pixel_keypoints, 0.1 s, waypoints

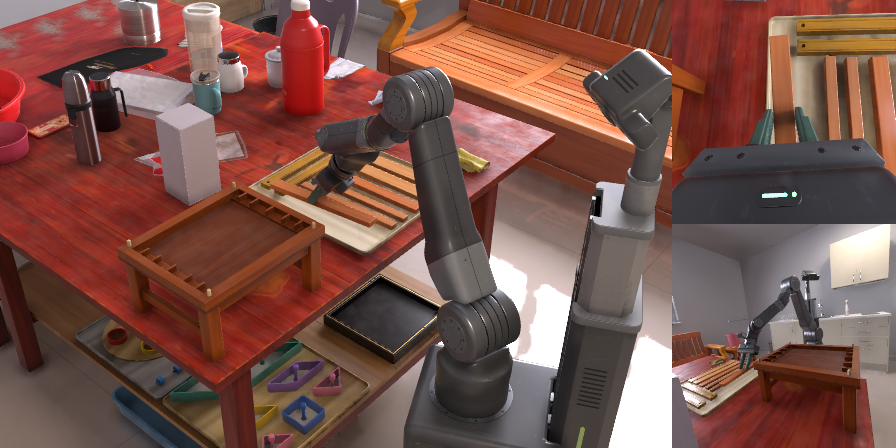R -44 -70 2063, -45 48 75, 58 -48 65, 31. Base. Camera 1201, -1 -82 -57

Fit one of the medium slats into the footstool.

R496396489469445488476432485 B500500500
